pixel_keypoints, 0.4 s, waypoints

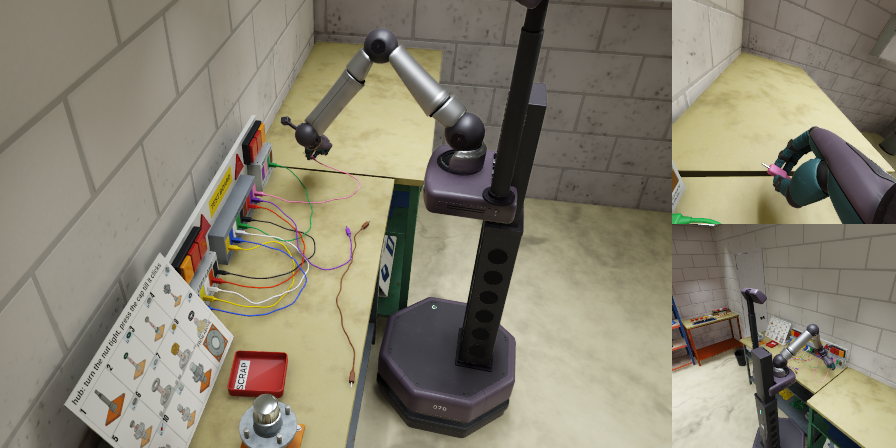R -87 -241 2116, -24 55 80, 56 -60 58, 7, tips 15 36 123, 23 58 125, 5 58 124, -11 43 56, -22 42 51. Base. Camera 2070, 0 -78 -62

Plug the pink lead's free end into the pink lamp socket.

R463383489450419485452415483t503524490i499487495m500489495r500499500l500500500 B500500500
